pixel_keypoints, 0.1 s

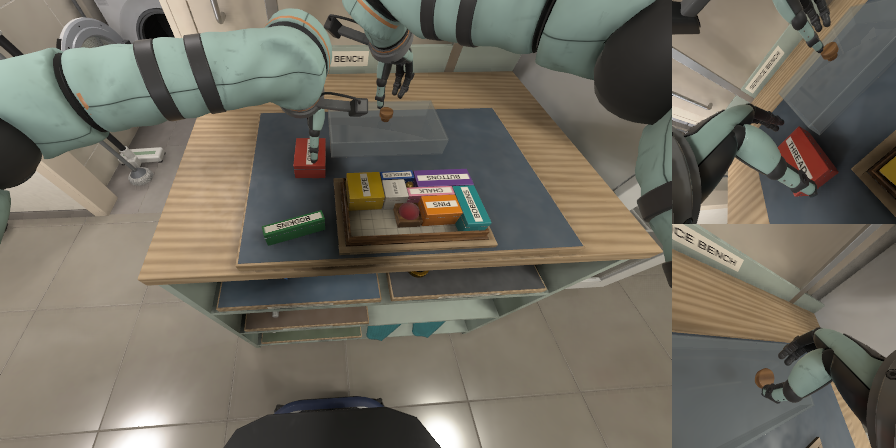R 105 -251 515, -2 54 84, 67 -61 42, 42, tips 13 12 105, 17 67 105, 3 67 105. L -39 -157 480, -2 55 84, 2 84 -55, 81, tips 13 11 103, 18 -89 104, 3 -89 106. Base. Head -3 39. Camera 402, 2 -55 -84

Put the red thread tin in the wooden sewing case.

R566201500542319498562298503t500500500i500500500m500500500 L475281524t500500501i500500500m500501500 B500500500
